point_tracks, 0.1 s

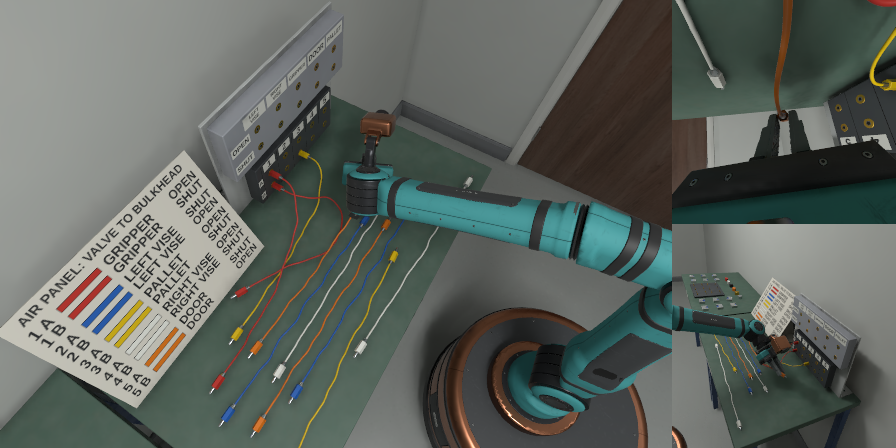R 78 -149 1027, 7 -38 92, -100 -9 4, 14. Camera 897, 2 -49 -87
0: (366.5, 176.4, 0.916)
1: (373.2, 164.0, 1.026)
2: (359.5, 162.8, 1.027)

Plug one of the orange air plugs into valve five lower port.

0: (376.9, 164.9, 0.927)
1: (368.3, 154.2, 1.039)
2: (360.6, 155.3, 1.036)
